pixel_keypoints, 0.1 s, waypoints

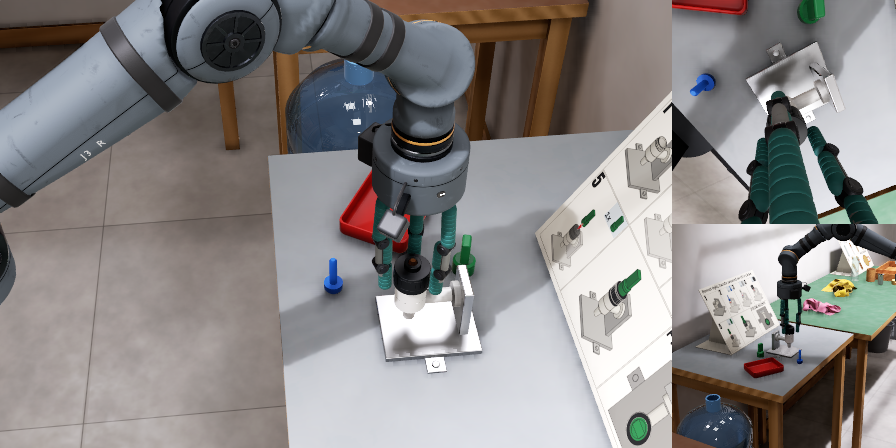R 89 54 1094, 1 70 72, 93 -27 25, 52. Camera 936, -1 -69 -72

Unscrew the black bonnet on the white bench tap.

R581458500545557515605578485
